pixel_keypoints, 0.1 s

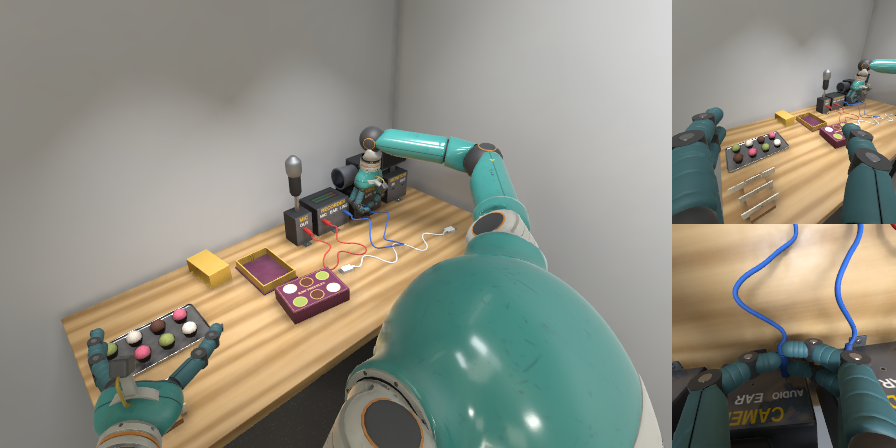R 93 -45 1248, -3 81 59, -82 31 -48, 2, tips 0 -12 129, 12 5 131, -12 10 131. L -240 154 541, -20 -45 87, 98 -5 20, 126, tips 0 75 145, 12 -74 147, -12 -74 147. Base. Camera 669, -2 -85 -53

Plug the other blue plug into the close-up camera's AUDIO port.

R531425503530476501526477505t500519487i500483489m500484490 L302784501 B500500500
